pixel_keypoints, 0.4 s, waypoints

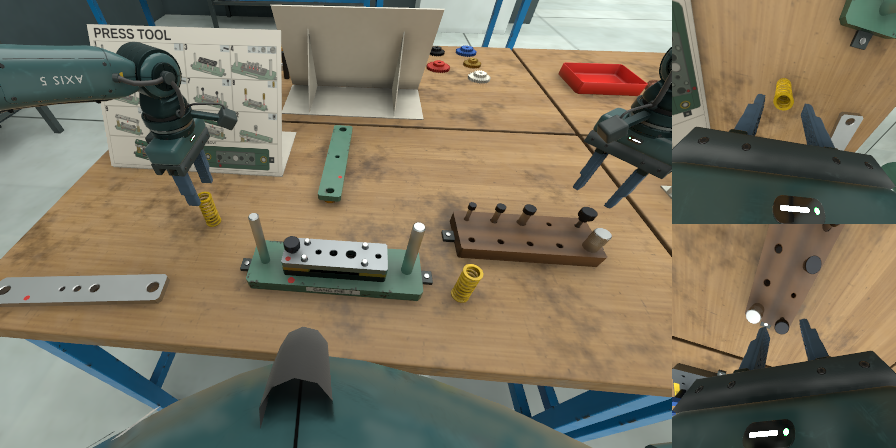R 441 -56 529, -1 67 74, -54 -63 56, 43. L -251 -67 577, 0 67 75, -9 74 -66, 52. Base. Head -5 48. Camera 1327, 0 -67 -74

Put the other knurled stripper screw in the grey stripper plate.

R811376546780478544741450535 L339358500 B500500500
